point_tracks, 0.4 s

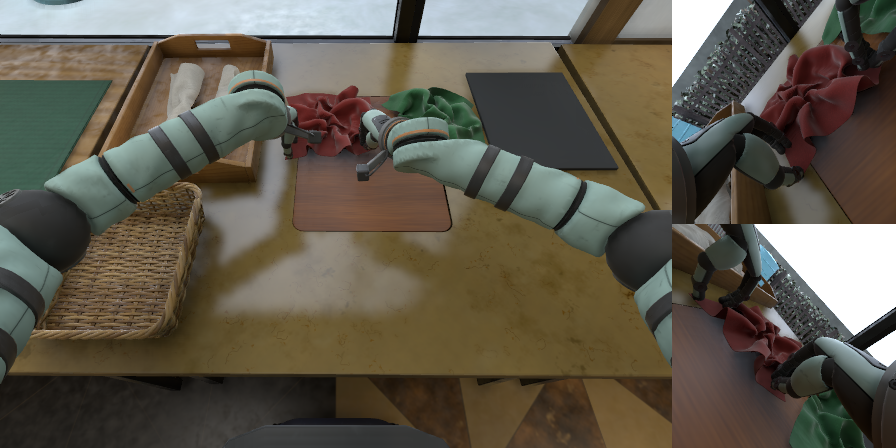R 60 -158 647, -11 21 97, -29 -94 17, 0, tips 13 36 104, 18 44 106, 3 41 105. L -89 -154 651, 0 50 86, -6 86 -50, 28, tips 13 -19 104, 18 -59 105, 4 -60 106. Base. Head 0 43. Camera 486, 0 -52 -85
0: (380.0, 108.9, 0.530)
1: (367.0, 147.0, 0.645)
2: (363.9, 137.8, 0.649)
3: (0.013, 0.036, 0.104)
4: (0.018, 0.044, 0.106)
5: (0.003, 0.041, 0.105)
10: (281.5, 93.9, 0.548)
11: (288.4, 154.2, 0.639)
12: (291.5, 136.1, 0.663)
13: (0.013, -0.019, 0.104)
14: (0.018, -0.059, 0.105)
15: (0.004, -0.060, 0.106)
base: (0.000, 0.000, 0.000)
head: (0.000, 0.752)

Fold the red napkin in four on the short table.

0: (380.0, 108.9, 0.531)
1: (366.9, 147.0, 0.646)
2: (363.8, 137.8, 0.649)
3: (0.013, 0.039, 0.103)
4: (0.018, 0.041, 0.104)
5: (0.003, 0.040, 0.105)
10: (281.8, 95.9, 0.550)
11: (288.8, 154.5, 0.644)
12: (291.6, 138.8, 0.665)
13: (0.013, -0.023, 0.104)
14: (0.018, -0.055, 0.105)
15: (0.004, -0.054, 0.105)
